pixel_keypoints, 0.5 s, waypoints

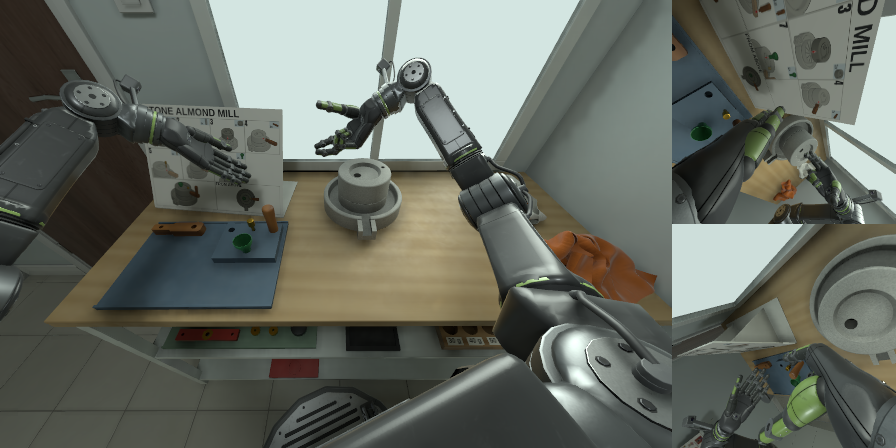R -36 -222 526, -96 19 -21, -9 50 86, 96, tips 15 -12 123, 24 104 125, 6 106 126, -10 40 66, -21 39 60. L -208 -189 490, 96 -23 16, 3 -49 -87, 30, tips 56 -104 75, 27 -144 97, 4 -154 102, -18 -145 97, -40 -124 85. Base. Camera 477, 0 -70 -71

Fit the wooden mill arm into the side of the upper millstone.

R531350499t501500500i500502500m500500500r500500500l500500500 L346384499t500500500i500501500m500500500r500500500l500500500 B483539666
